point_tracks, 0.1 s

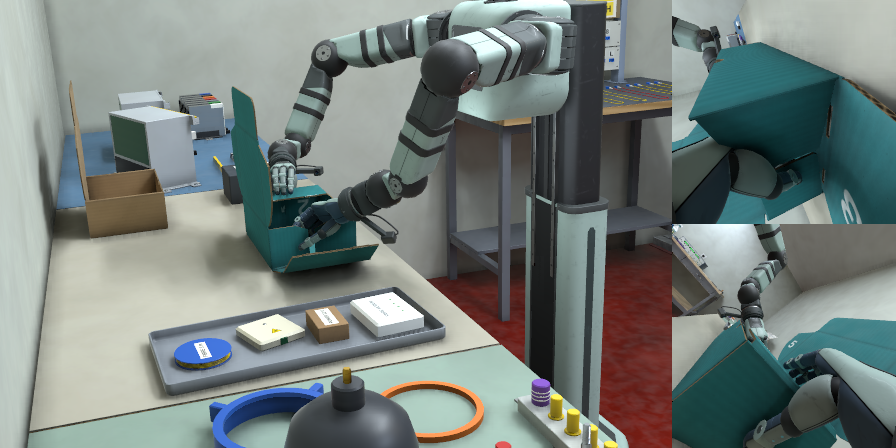R -101 -50 1780, 8 90 -44, -1 -44 -90, 81, tips 12 -6 105, 18 89 104, 3 87 105, -10 85 102. L -65 39 1578, -71 70 -7, 38 30 -87, 0, tips 13 -33 104, 18 -43 105, 4 -43 106, -11 -43 103. Base. Camera 537, -5 -95 -29
0: (285.5, 152.3, 1.832)
1: (289.7, 210.4, 1.825)
2: (287.0, 188.9, 1.735)
3: (0.012, -0.006, 0.105)
4: (0.018, 0.089, 0.104)
5: (0.003, 0.087, 0.105)
6: (-0.010, 0.085, 0.102)
10: (345.4, 199.3, 1.587)
11: (302.9, 244.8, 1.570)
12: (299.3, 241.4, 1.587)
13: (0.013, -0.033, 0.104)
14: (0.018, -0.043, 0.105)
15: (0.004, -0.043, 0.106)
16: (-0.011, -0.043, 0.103)
base: (0.000, 0.000, 0.000)

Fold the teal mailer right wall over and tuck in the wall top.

0: (284.6, 153.6, 1.818)
1: (289.5, 211.3, 1.823)
2: (288.7, 197.6, 1.739)
3: (0.012, 0.003, 0.106)
4: (0.018, 0.088, 0.104)
5: (0.003, 0.084, 0.106)
6: (-0.010, 0.083, 0.102)
10: (348.7, 205.6, 1.590)
11: (304.9, 249.6, 1.571)
12: (301.3, 246.1, 1.589)
13: (0.015, -0.053, 0.095)
14: (0.017, -0.035, 0.101)
15: (0.004, -0.036, 0.102)
16: (-0.010, -0.039, 0.101)
